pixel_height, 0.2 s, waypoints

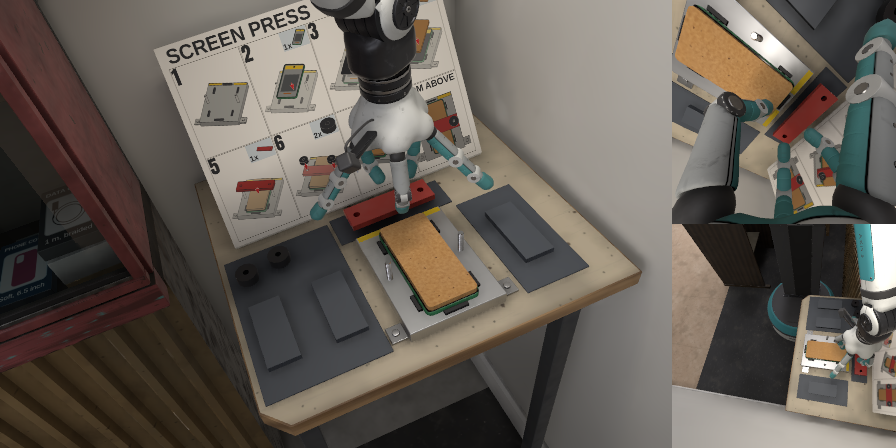R 2 486 531, 0 100 -1, -9 1 100, 53, tips 0 -34 147, 110 -36 132, 21 28 147, -20 28 146, -109 -36 133. Camera 575, -12 71 69, 99 17 0

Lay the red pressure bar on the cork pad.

R385183058500469500493t500503499i503499497m498497500r501498499l497499497
